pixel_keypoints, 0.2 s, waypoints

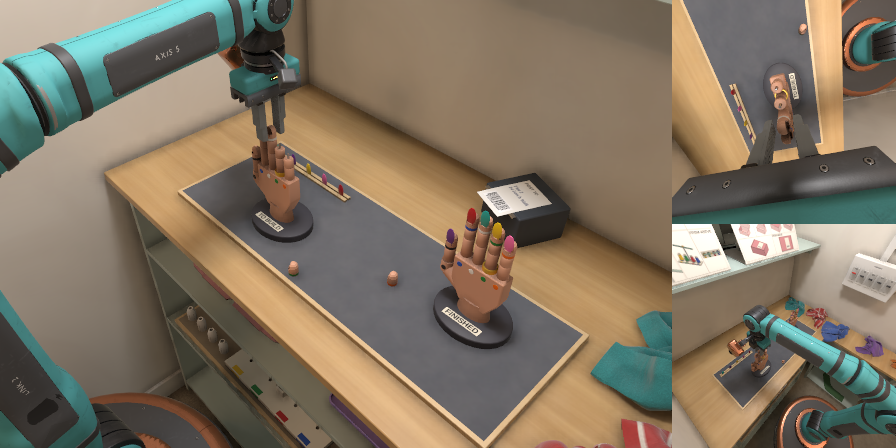R -114 -164 1007, 1 76 66, -72 46 -52, 26. Camera 1604, 0 -75 -66

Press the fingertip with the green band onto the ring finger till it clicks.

R427255494444345495423359495
